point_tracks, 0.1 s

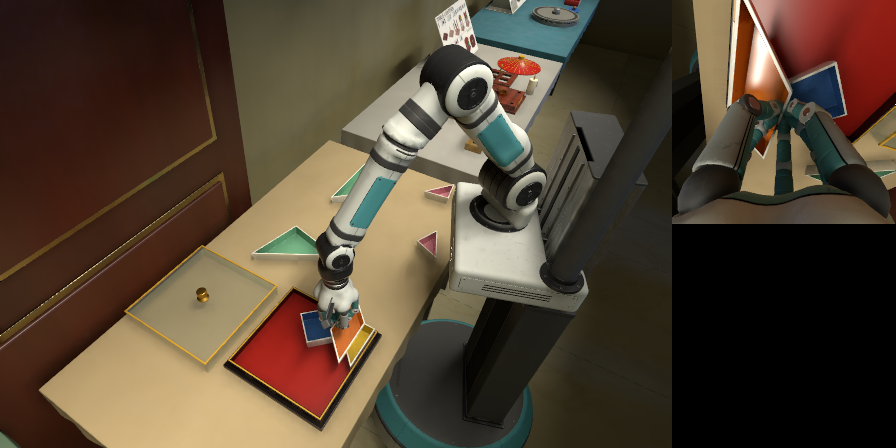R 1 239 1108, 1 74 68, -40 -62 68, 4, tips 0 -13 146, 9 -2 148, 5 7 147, -5 7 147, -12 -5 145. Base. Camera 1805, 2 -73 -69
0: (334.8, 287.9, 1.027)
1: (337.4, 322.1, 1.100)
2: (333.5, 314.7, 1.117)
3: (0.000, -0.013, 0.146)
4: (0.009, -0.002, 0.148)
5: (0.005, 0.007, 0.147)
6: (-0.005, 0.007, 0.147)
7: (-0.012, -0.005, 0.145)
base: (0.000, 0.000, 0.000)

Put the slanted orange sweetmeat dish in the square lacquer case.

0: (334.8, 287.4, 1.027)
1: (337.4, 321.6, 1.100)
2: (333.6, 314.4, 1.116)
3: (0.000, 0.000, 0.138)
4: (-0.014, 0.005, 0.130)
5: (-0.008, -0.011, 0.131)
6: (0.008, -0.011, 0.131)
7: (0.004, 0.006, 0.134)
base: (0.001, 0.002, 0.000)
